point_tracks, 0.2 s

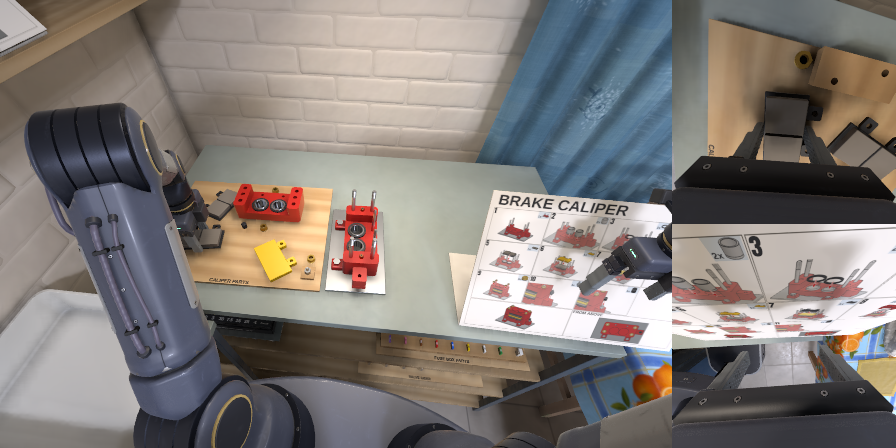R 494 114 515, 0 64 77, 100 6 -6, 100. L -350 35 765, 0 64 77, -5 -77 64, 56. Base. Head 12 50. Camera 1461, 0 -64 -77
0: (681.5, 249.7, 0.422)
1: (583.5, 286.3, 0.518)
2: (656.1, 291.4, 0.511)
10: (180.8, 204.5, 0.673)
11: (202.9, 225.2, 0.790)
12: (195.8, 248.8, 0.741)
base: (0.000, 0.000, 0.000)
head: (0.203, 0.878)

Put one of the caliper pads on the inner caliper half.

0: (681.9, 249.8, 0.422)
1: (583.7, 286.4, 0.518)
2: (656.3, 291.5, 0.511)
10: (192.7, 198.6, 0.657)
11: (215.0, 222.2, 0.770)
12: (205.2, 242.7, 0.727)
